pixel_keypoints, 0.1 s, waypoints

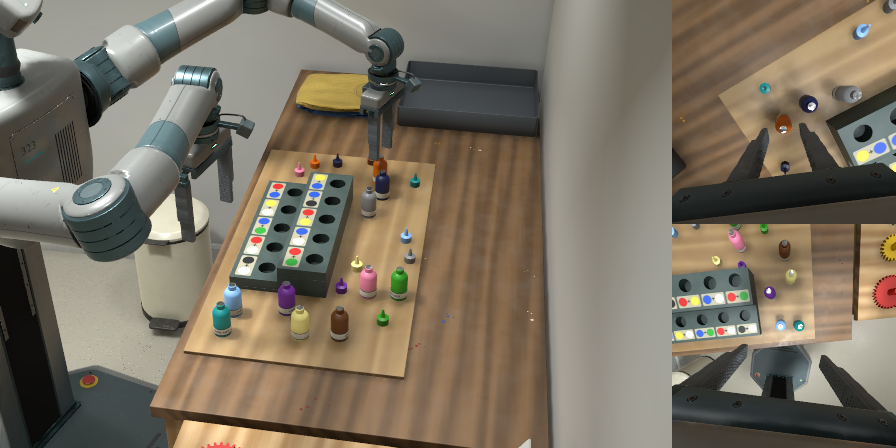R -235 -17 1700, -1 82 57, -40 52 -75, 128. L 105 -178 2183, 0 82 58, -50 50 -71, 54. Base. Camera 1211, 0 -82 -57

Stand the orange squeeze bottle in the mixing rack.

R367401500392455500351516500 L545346512536422512549401512 B500500500
